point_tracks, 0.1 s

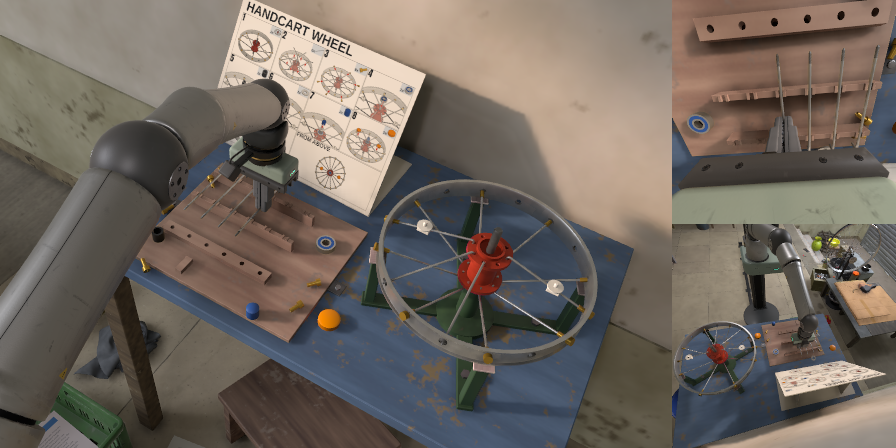R -130 -38 1200, -9 66 75, -87 -42 27, 1. Camera 916, 9 -66 -75
0: (263.1, 152.3, 1.110)
1: (267.6, 204.0, 1.197)
2: (257.5, 199.2, 1.202)

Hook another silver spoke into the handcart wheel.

0: (264.1, 148.2, 1.100)
1: (268.4, 200.5, 1.187)
2: (258.7, 195.9, 1.192)
